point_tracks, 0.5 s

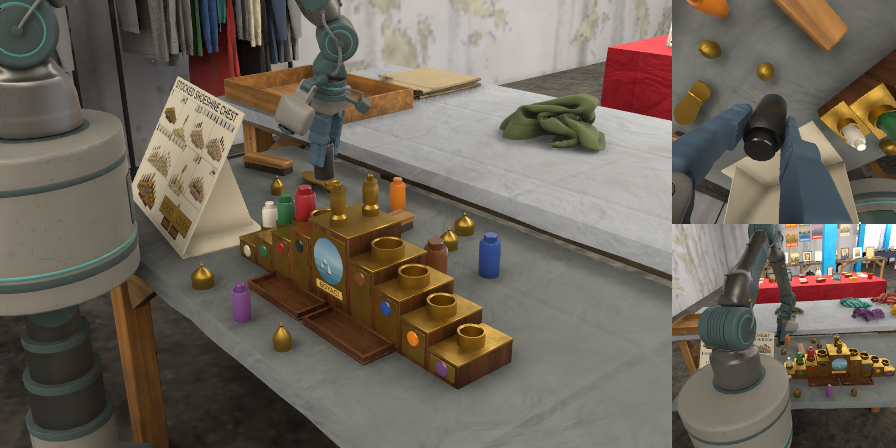R -37 -131 1554, -15 87 47, -45 36 -81, 40. Base. Camera 1340, -3 -92 -38
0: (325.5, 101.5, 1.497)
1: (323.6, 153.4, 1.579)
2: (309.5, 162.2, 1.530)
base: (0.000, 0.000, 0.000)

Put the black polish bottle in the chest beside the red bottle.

0: (334.5, 84.3, 1.352)
1: (334.3, 143.0, 1.430)
2: (316.4, 149.7, 1.395)
